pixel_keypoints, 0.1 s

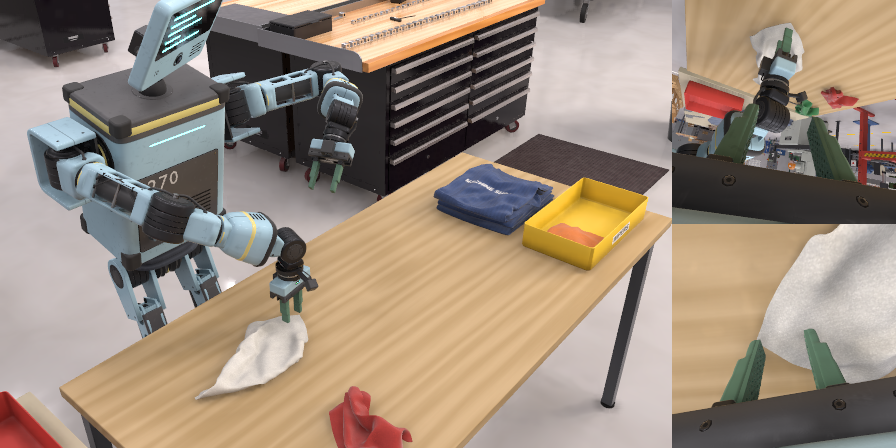R -114 230 1795, 1 86 52, -56 43 -71, 40. L -35 -100 1820, -24 94 -24, 94 16 -31, 50. Base. Camera 1138, -2 -86 -51

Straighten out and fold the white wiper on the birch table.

R453578503462625503448643503 L497380500497445501475439499 B500500500
